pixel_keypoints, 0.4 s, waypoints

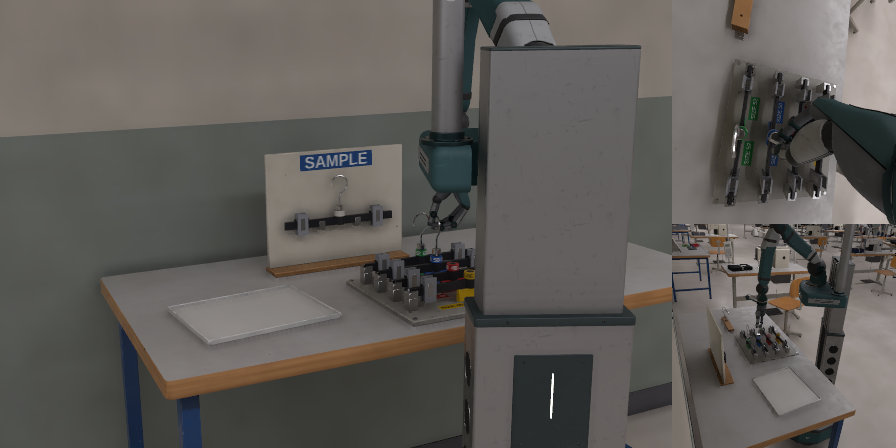R 228 -3 1900, -58 76 28, 80 60 2, 0, tips 17 41 123, 21 53 124, 4 51 122. Base. Camera 593, -1 -97 -23

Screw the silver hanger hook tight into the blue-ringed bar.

R622442478596491504601501499t502513495i500497499m501499500 B500500500
